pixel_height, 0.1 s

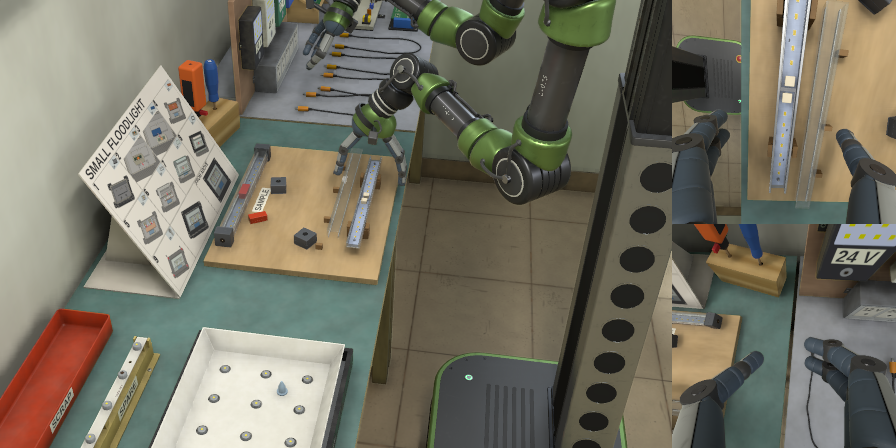R -61 882 1833, -53 85 0, -1 0 100, 44, tips 0 -31 145, 12 30 146, -12 30 146. L 68 980 1492, -6 99 -10, -98 -4 17, 120, tips 0 68 147, 12 -69 148, -12 -68 148. Base. Camera 1062, 0 60 80, 100 0 0

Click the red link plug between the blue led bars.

R311057181500500500501t500500500i500500500m500500500 L369171082500500500506t500507498i500495498m500494498 B500500500
